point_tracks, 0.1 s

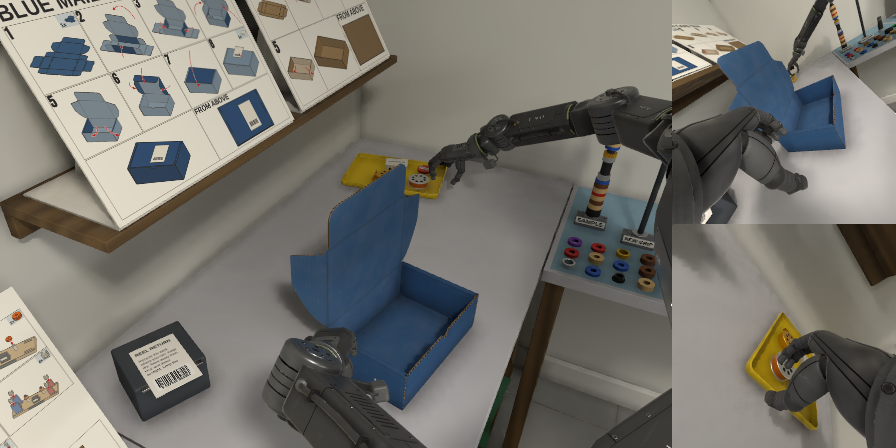R 286 -122 1474, -14 70 70, -93 -33 14, 40, tips 13 13 104, 20 65 105, 5 66 105, -8 34 56, -17 33 50. L 17 209 777, 19 67 72, -7 74 -67, 60, tips 13 -3 104, 18 -75 105, 3 -76 105, -11 -77 102, -23 -78 91. Base. Camera 1507, 0 -84 -54
0: (456.3, 140.6, 1.390)
1: (453.7, 180.5, 1.470)
2: (432.0, 173.3, 1.478)
3: (0.013, 0.013, 0.104)
4: (0.020, 0.065, 0.105)
5: (0.005, 0.066, 0.105)
6: (-0.008, 0.034, 0.056)
7: (-0.017, 0.033, 0.050)
10: (329.9, 327.2, 0.691)
11: (345.1, 400.3, 0.751)
12: (348.4, 347.5, 0.804)
13: (0.013, -0.003, 0.104)
14: (0.018, -0.075, 0.105)
15: (0.003, -0.076, 0.105)
16: (-0.011, -0.077, 0.102)
17: (-0.023, -0.078, 0.091)
base: (0.000, 0.000, 0.000)

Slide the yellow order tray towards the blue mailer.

0: (456.1, 141.6, 1.394)
1: (453.4, 181.0, 1.475)
2: (431.8, 173.7, 1.483)
5: (0.005, 0.065, 0.105)
7: (-0.018, 0.033, 0.050)
10: (330.0, 327.3, 0.691)
11: (345.3, 400.4, 0.750)
12: (348.6, 347.6, 0.804)
13: (0.013, -0.003, 0.105)
14: (0.018, -0.076, 0.105)
15: (0.003, -0.077, 0.105)
